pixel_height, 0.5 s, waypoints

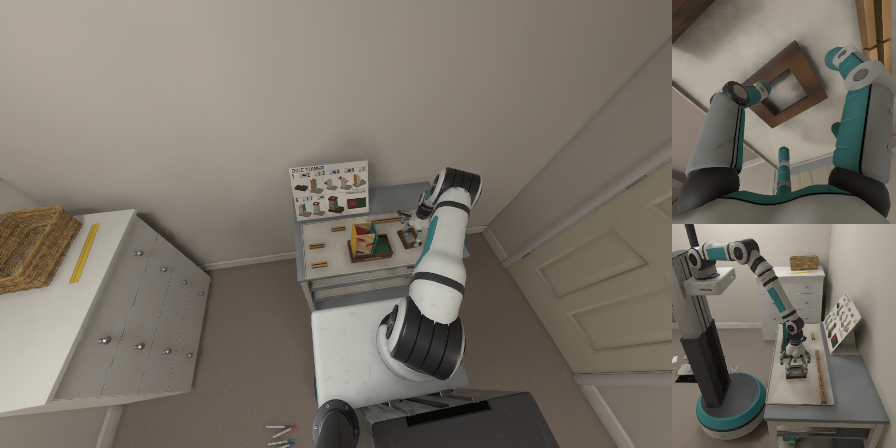R 402 980 636, 0 100 0, 97 0 25, 112, tips 0 -38 152, 74 -24 146, 45 62 146, -45 62 146, -74 -24 147. Base. Camera 1050, 0 82 58, 100 0 0

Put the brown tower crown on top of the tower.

R412231070500500499527t500460495i500500500m500500500r500500500l500500500 B500500500
